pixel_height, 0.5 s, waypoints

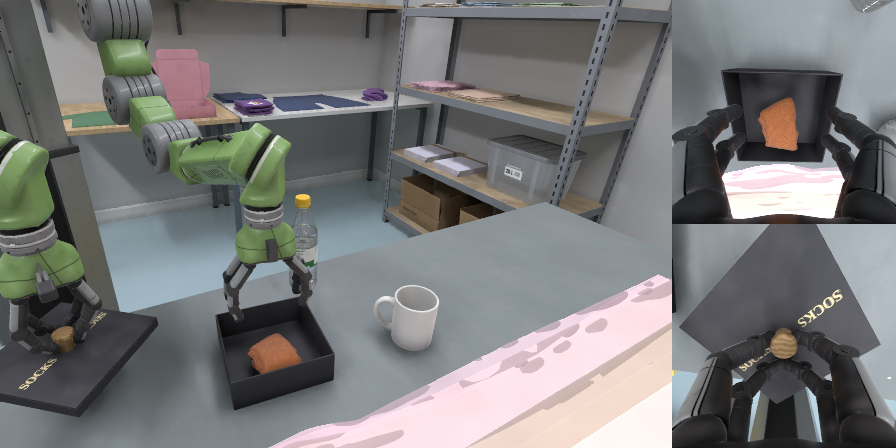R -383 418 450, -1 100 1, -75 0 -66, 14, tips 18 -15 146, 18 15 146, -18 5 145, -18 -5 145. L -100 428 555, 1 100 -1, 92 0 39, 94, tips 18 55 146, 18 -55 147, -18 -55 147, -18 55 147. Base. Camera 538, 2 45 89, 100 -3 0

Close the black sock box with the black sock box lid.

R062332120500500500486t500524488i501464479m500468478r500531478 L262280120501500501501t500500500i500500500m500500500r500500500 B500500500
